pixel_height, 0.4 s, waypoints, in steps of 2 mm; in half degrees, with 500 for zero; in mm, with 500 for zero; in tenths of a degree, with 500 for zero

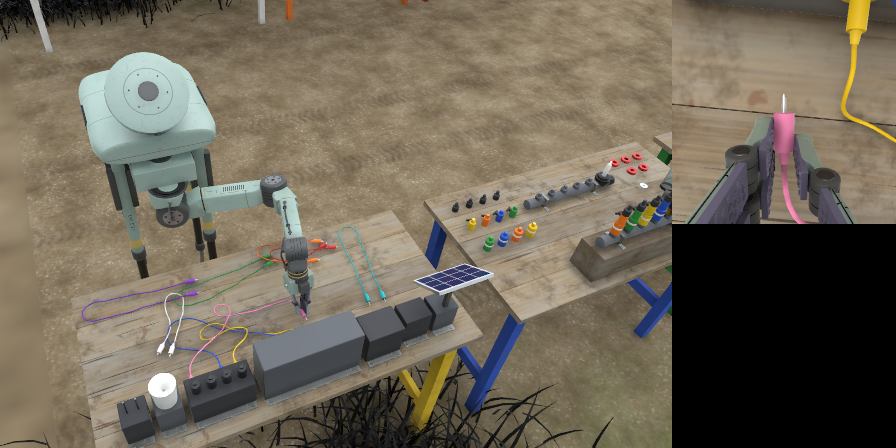R -6 1501 1101, 10 98 -18, -86 0 -50, 14. Base. Camera 2399, 5 71 71, 100 -7 0

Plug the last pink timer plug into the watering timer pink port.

R303319441499509500486 B500500500
